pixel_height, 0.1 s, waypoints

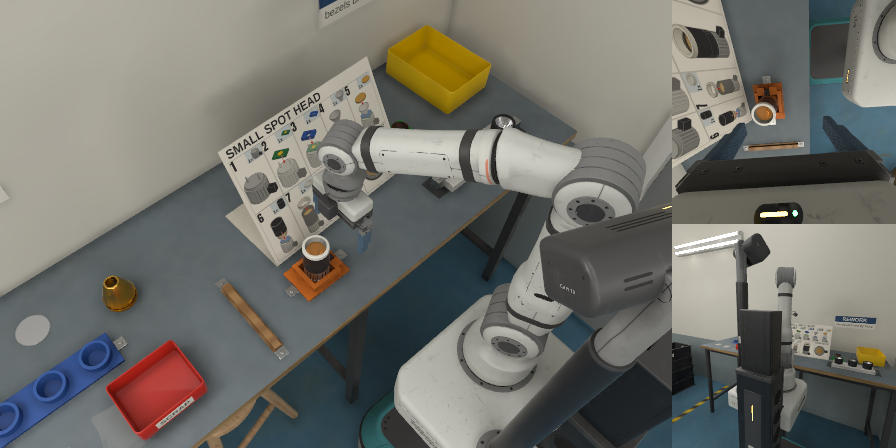R 16 900 609, -1 100 0, 66 1 -75, 110. Base. Camera 1120, 1 83 56, 100 -1 0

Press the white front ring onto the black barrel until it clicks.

R342225224499500499500 B500500500
